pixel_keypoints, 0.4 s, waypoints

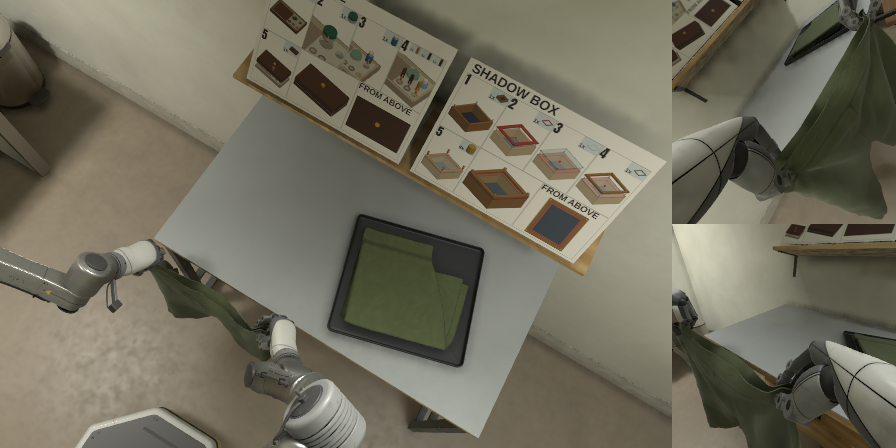R -189 269 1434, -55 15 82, 26 -90 34, 0, tips 18 48 131, 26 61 135, 6 59 135, -11 54 131. L -473 104 1467, -18 19 96, -82 52 -25, 0, tips 18 -46 132, 18 -60 135, 6 -59 134, -11 -54 131. Base. Camera 2322, 8 -34 -94

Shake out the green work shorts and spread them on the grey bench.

R446660498423666498425654498t502522490i496483492m500492496r500501500 L309550500t503475488i503519492m499507497r500499500 B500500500
